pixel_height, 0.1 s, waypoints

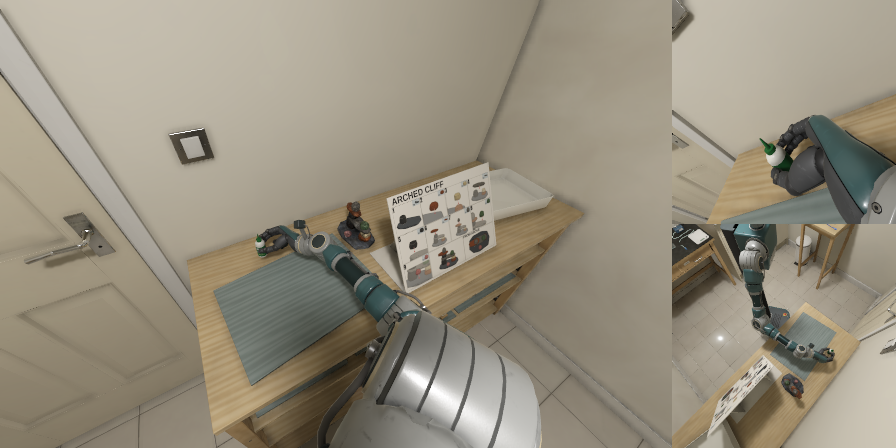R -241 599 573, -91 37 -20, -22 -1 97, 25, tips 15 25 124, 24 65 125, 6 66 125, -10 41 57, -22 41 52. Base. Head -57 41. Camera 671, 0 66 75, 100 0 0

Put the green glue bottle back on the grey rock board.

R250257074501489500485t501516496i499493498m500494498r500499501l500500499 B500500501 E501500
